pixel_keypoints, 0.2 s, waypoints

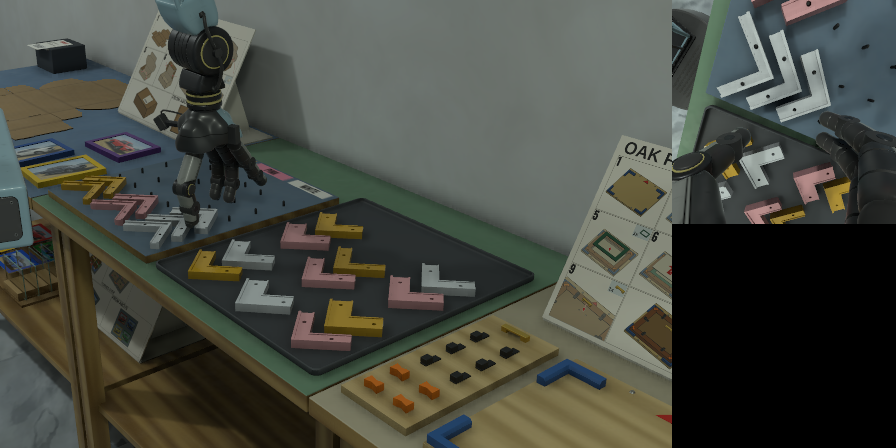R -221 -38 1628, 0 91 42, 47 -37 80, 89, tips 0 -57 176, 30 55 178, 0 54 178, -30 118 163. Base. Camera 693, 1 -92 -40

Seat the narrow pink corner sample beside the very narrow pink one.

R400397442371504462438494422t500499500i500500500m500500501r500507494 B500500500
